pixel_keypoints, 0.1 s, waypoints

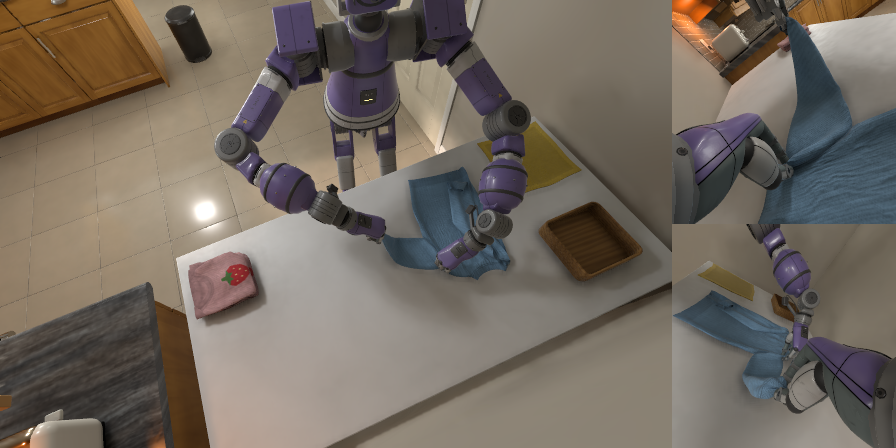R 113 38 980, 19 47 86, 98 1 -22, 0, tips 17 41 123, 17 57 124, 7 45 63, -11 43 56. L 345 128 1051, 9 48 87, 89 -44 14, 0, tips 16 -40 123, 17 -56 124, 7 -45 63, -10 -43 56. Base. Camera 1833, -9 -47 -88

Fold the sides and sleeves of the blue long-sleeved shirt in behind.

R535488497t502531483i506468482m500500501r500499500 L614536496609556497604561497t504469484i506531482m500500500r500500500 B500500500
